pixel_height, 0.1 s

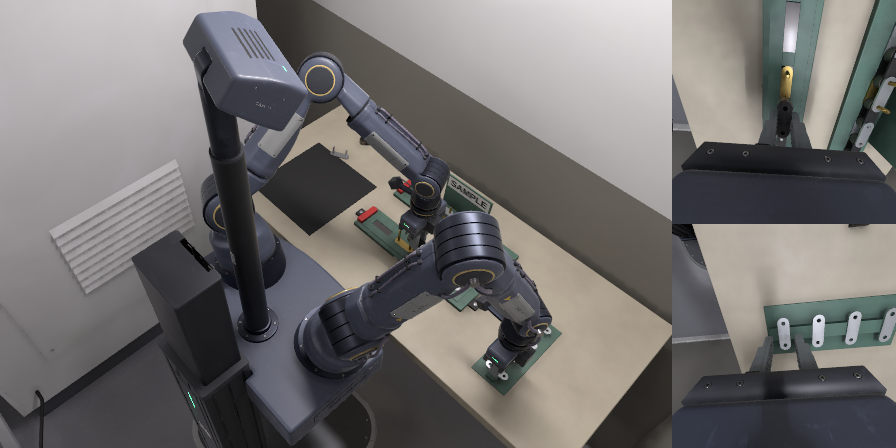R 366 1181 557, 0 100 0, 73 -1 68, 30. L 213 1157 868, 0 100 0, 73 0 68, 17. Base. Camera 1225, 1 78 62, 100 -1 0

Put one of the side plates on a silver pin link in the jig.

L417241063500500500483 B500500500
